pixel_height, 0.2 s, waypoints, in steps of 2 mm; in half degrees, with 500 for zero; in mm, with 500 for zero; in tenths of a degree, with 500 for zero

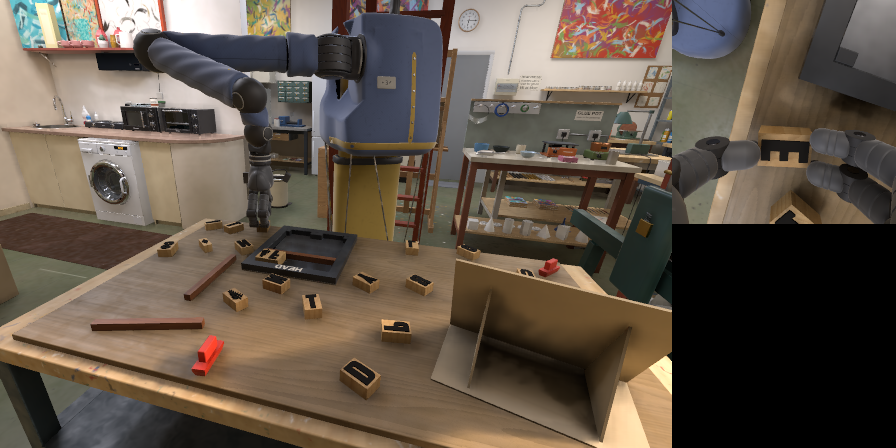R -208 352 905, 0 100 1, 1 1 -100, 39, tips 0 -31 159, 15 31 160, -15 31 160. Base. Camera 1266, 1 36 93, 100 -3 0

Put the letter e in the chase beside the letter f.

R263221458500500500485t500506498i500495498m500495498 B500500500
